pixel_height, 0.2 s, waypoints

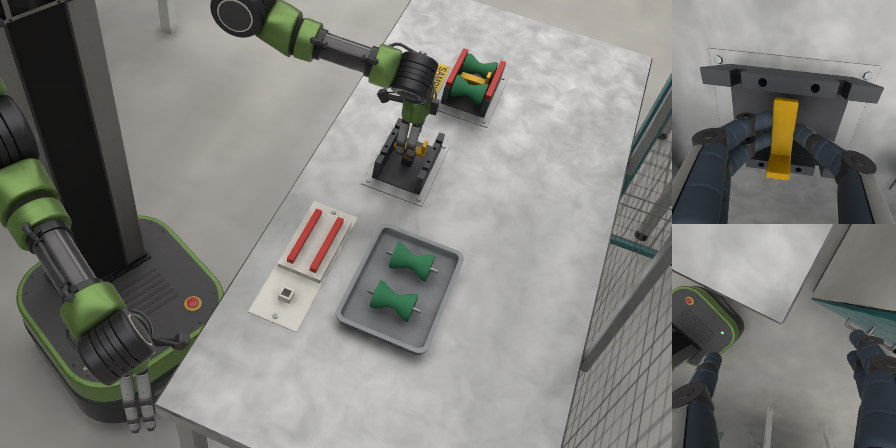R -214 1078 522, 3 100 -2, 17 -3 -99, 126, tips 0 -75 146, 12 74 147, -12 74 147. L 257 1114 1108, 3 100 -9, 39 8 92, 16, tips 0 16 144, 12 -17 146, -12 -17 146. Base. Camera 1173, 7 78 62, 100 -9 0

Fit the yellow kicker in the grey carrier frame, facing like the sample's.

R141379094500500500500 L409146057500500500485t500483493i500515494m500515494 B500500500
